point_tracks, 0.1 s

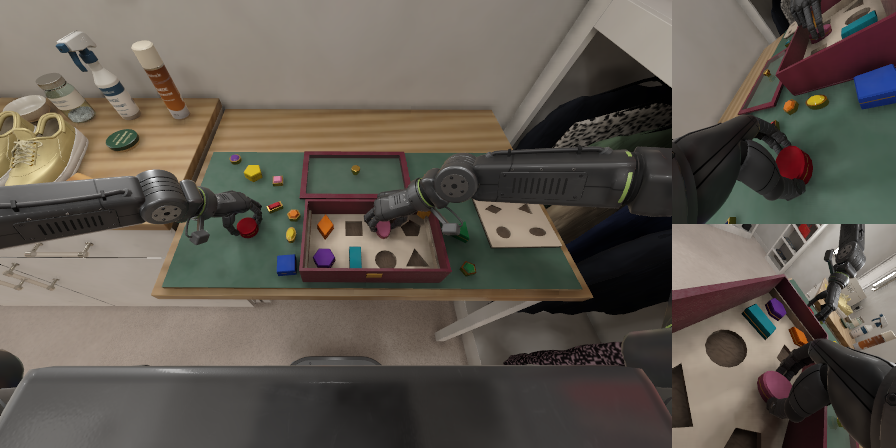R 110 4 585, -1 41 91, -100 0 -1, 28, tips 12 18 104, 20 59 105, 5 60 105, -8 36 47, -18 35 43. L -211 2 597, 0 54 84, -72 58 -37, 41, tips 13 -11 105, 21 -64 105, 5 -65 105, -8 -35 47, -19 -35 43. Base. Head 0 57. Camera 538, 0 -54 -84
0: (394.2, 199.3, 0.475)
1: (393.1, 224.9, 0.585)
2: (372.1, 225.0, 0.584)
3: (0.012, 0.018, 0.104)
4: (0.020, 0.059, 0.105)
5: (0.005, 0.060, 0.105)
6: (-0.008, 0.036, 0.047)
7: (-0.018, 0.035, 0.043)
10: (227.5, 191.0, 0.495)
11: (234.6, 231.5, 0.585)
12: (256.6, 216.5, 0.608)
13: (0.013, -0.011, 0.105)
14: (0.021, -0.064, 0.105)
15: (0.005, -0.065, 0.105)
16: (-0.008, -0.035, 0.047)
17: (-0.019, -0.035, 0.043)
base: (0.000, 0.000, 0.000)
head: (-0.001, 1.000)

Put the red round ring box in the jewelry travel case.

0: (394.0, 199.7, 0.476)
1: (389.6, 225.2, 0.586)
2: (375.3, 225.3, 0.586)
3: (0.014, 0.030, 0.102)
4: (0.019, 0.053, 0.104)
5: (0.006, 0.055, 0.103)
10: (227.6, 191.3, 0.496)
11: (237.4, 229.8, 0.589)
12: (254.1, 218.4, 0.606)
13: (0.013, -0.023, 0.103)
14: (0.019, -0.058, 0.105)
15: (0.005, -0.059, 0.104)
17: (-0.018, -0.035, 0.043)
